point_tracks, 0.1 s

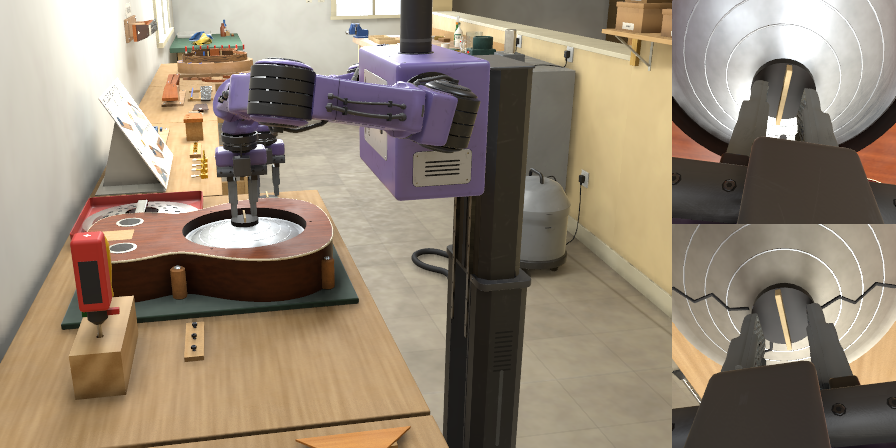R -172 -83 1813, 3 94 33, -99 8 -14, 36. L -181 -29 1429, 1 94 33, -99 7 -16, 26. Base. Camera 552, -2 -95 -32
0: (263.1, 142.3, 1.774)
1: (277.1, 188.8, 1.817)
2: (254.5, 190.4, 1.809)
10: (239.3, 148.3, 1.389)
11: (231.1, 208.9, 1.425)
12: (254.7, 207.3, 1.432)
base: (0.000, 0.000, 0.000)

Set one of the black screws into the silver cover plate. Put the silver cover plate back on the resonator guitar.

0: (262.3, 128.1, 1.763)
1: (276.4, 175.3, 1.806)
2: (253.7, 176.8, 1.798)
10: (238.7, 138.1, 1.381)
11: (230.4, 199.3, 1.418)
12: (254.2, 197.8, 1.425)
